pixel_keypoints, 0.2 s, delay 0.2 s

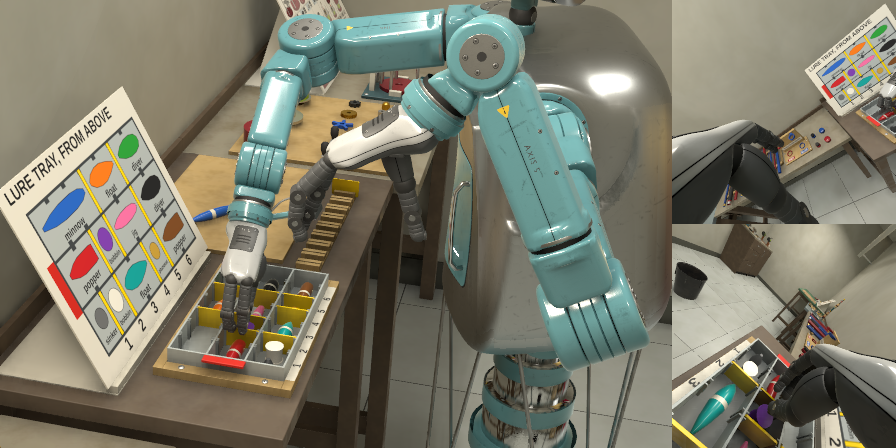R -135 138 1600, -10 92 37, -21 35 -91, 13, tips 15 33 125, 21 61 126, 4 60 126. L 24 3 1130, -5 89 45, 100 5 2, 96, tips 15 12 123, 21 -106 124, 4 -106 125. Base. Camera 900, 5 -89 -45

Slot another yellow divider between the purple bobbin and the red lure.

R416517507414626506408638508t500500500i500500500m500500500 L530338500 B500500500
